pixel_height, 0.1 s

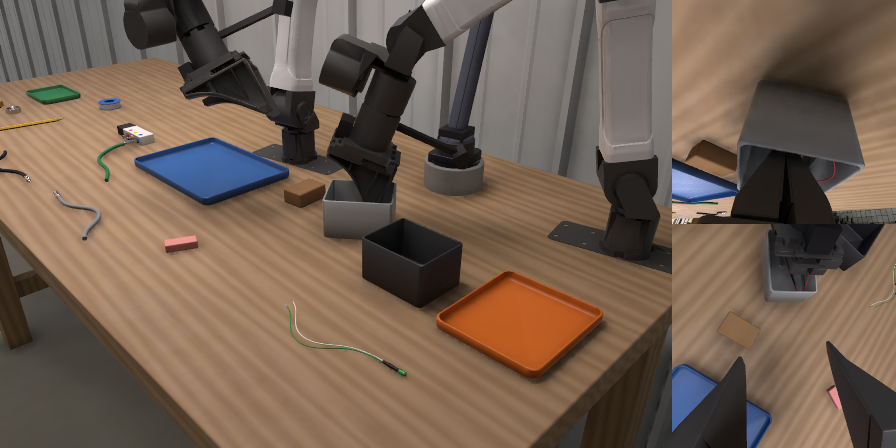R -104 250 874, 45 83 -34, -4 -36 -93, 75. L 50 382 803, -35 93 7, -13 2 -99, 0. Camera 415, -1 46 89, 100 2 0

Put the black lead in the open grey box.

L369206032501500504500
